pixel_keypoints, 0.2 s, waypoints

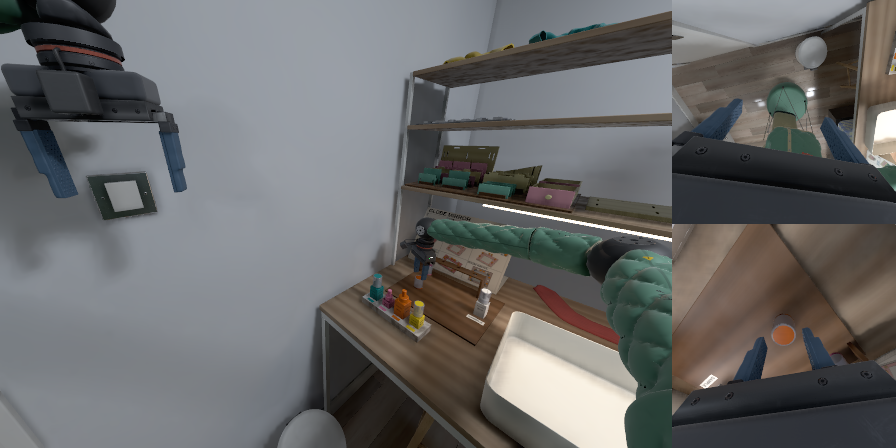R 362 212 964, 0 94 35, -17 -35 92, 50. L -269 -50 285, 0 94 35, 96 -9 26, 110. Base. Camera 617, 0 -93 -35

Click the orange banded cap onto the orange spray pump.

R585544511 L253275502347436501225444502 B500500500
